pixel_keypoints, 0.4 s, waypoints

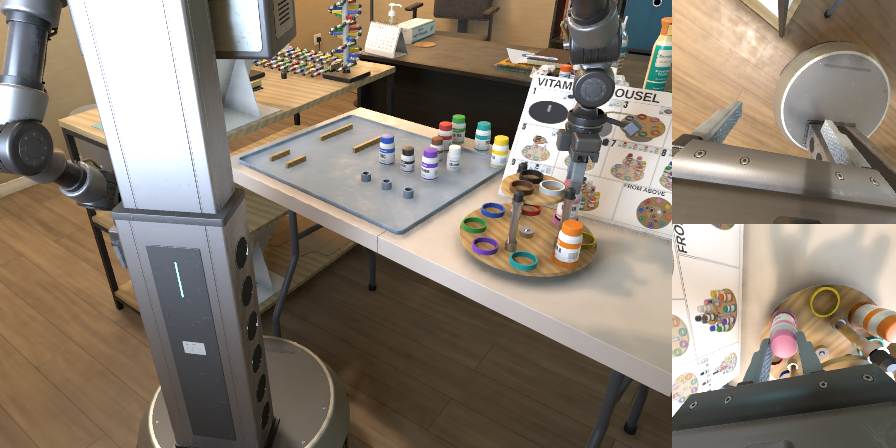R 491 -83 1141, 3 86 51, -20 50 -84, 33. L -480 106 1392, 7 81 58, 95 12 -28, 110. Base. Camera 1373, -3 -86 -51

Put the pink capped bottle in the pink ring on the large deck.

R743365505730435509735456500 L297504500 B500500500
